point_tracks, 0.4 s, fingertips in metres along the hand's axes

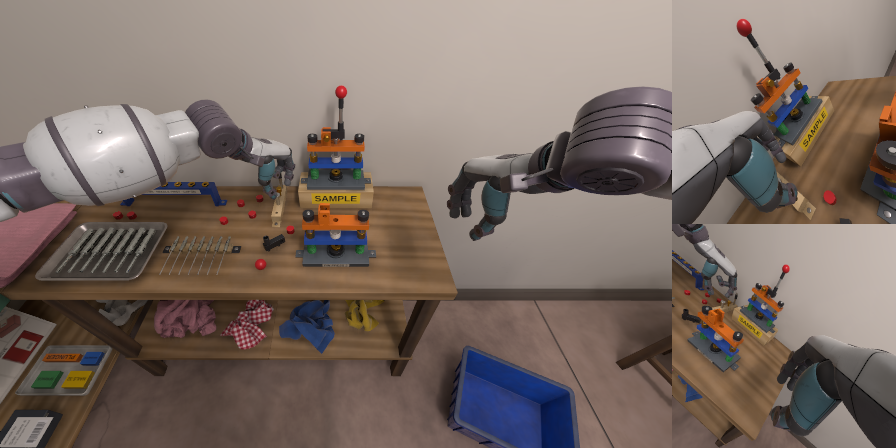R 248 -8 528, 0 69 72, -17 -71 68, 37, tips 21 30 153, 33 87 154, 9 87 155. L -150 -102 764, 3 66 75, -51 65 -55, 22, tips 21 -28 153, 22 -87 155, 8 -54 92. Base. Head 0 46. Camera 620, 0 -69 -72
0: (494.5, 164.7, 0.442)
1: (476.1, 230.1, 0.509)
2: (461.0, 208.6, 0.548)
3 thumb: (0.021, 0.030, 0.153)
4 index: (0.033, 0.087, 0.154)
5 middle: (0.009, 0.087, 0.155)
10: (270.5, 146.9, 0.674)
11: (274.2, 189.9, 0.753)
12: (284.0, 180.8, 0.776)
13 thumb: (0.021, -0.028, 0.153)
14 index: (0.022, -0.087, 0.155)
15 middle: (0.008, -0.054, 0.092)
base: (0.000, 0.000, 0.000)
head: (-0.004, 0.803)

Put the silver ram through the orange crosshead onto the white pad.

0: (494.3, 164.8, 0.442)
1: (476.0, 230.2, 0.509)
2: (460.9, 208.7, 0.548)
3 thumb: (0.022, 0.029, 0.153)
10: (264.2, 145.6, 0.711)
11: (267.6, 186.7, 0.790)
12: (279.2, 177.9, 0.813)
13 thumb: (0.022, -0.026, 0.153)
14 index: (0.022, -0.090, 0.155)
15 middle: (0.008, -0.055, 0.093)
